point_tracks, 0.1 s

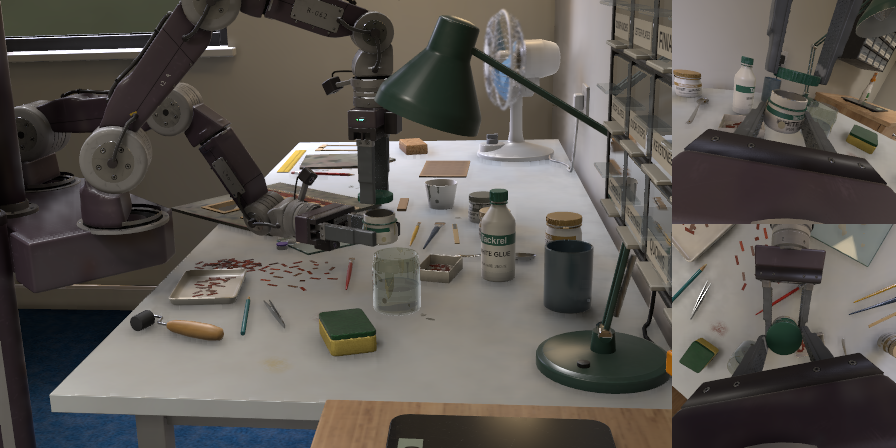R 64 -54 1517, 3 96 28, 36 -27 89, 57. L 76 16 1532, 79 14 -60, -62 23 -75, 58. Camera 501, -4 -96 -26
0: (372.1, 118.8, 1.483)
1: (365.8, 196.1, 1.482)
2: (381.0, 185.0, 1.551)
10: (324.4, 222.6, 1.604)
11: (366.4, 237.9, 1.502)
12: (393.4, 227.0, 1.561)

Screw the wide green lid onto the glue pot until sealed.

0: (375.8, 129.5, 1.485)
1: (371.1, 205.9, 1.489)
2: (384.1, 195.8, 1.548)
10: (324.2, 222.4, 1.604)
11: (368.0, 236.9, 1.506)
12: (391.5, 227.3, 1.558)
